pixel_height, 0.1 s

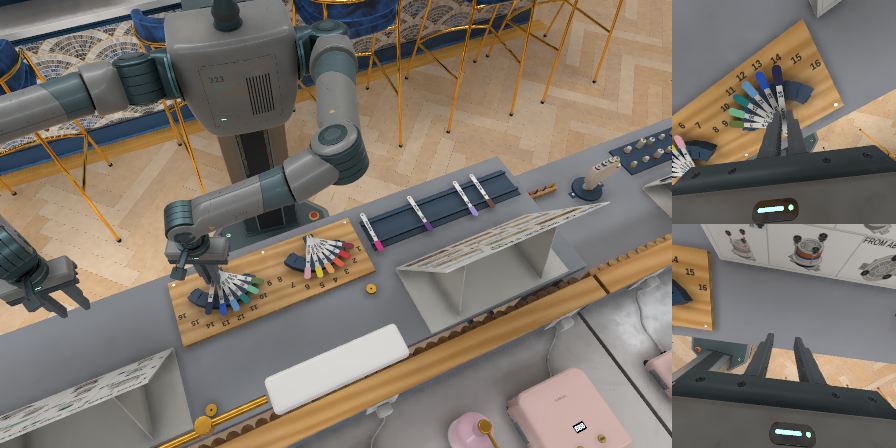R -583 954 379, 0 100 0, -92 0 -40, 38. L -299 1009 477, 0 100 0, -100 0 1, 10. Base. Camera 1067, 1 85 53, 100 -1 0

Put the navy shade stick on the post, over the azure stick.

R073306113 L212278055500500500490 B500500500
